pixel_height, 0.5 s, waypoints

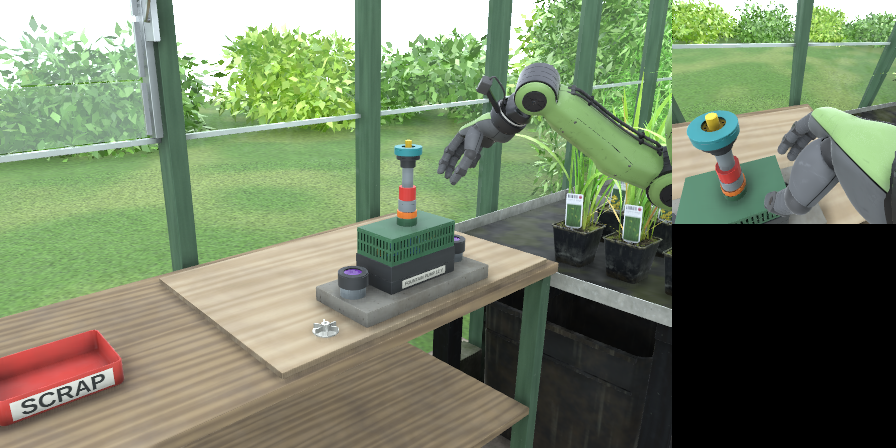R 214 240 1046, -50 87 -3, -7 0 100, 50, tips 15 14 124, 24 79 125, 6 79 125, -10 40 66. Base. Camera 486, -1 31 95, 100 2 0

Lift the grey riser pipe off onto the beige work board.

R445179235500496500500t500499500i500500500m500501500r500500500
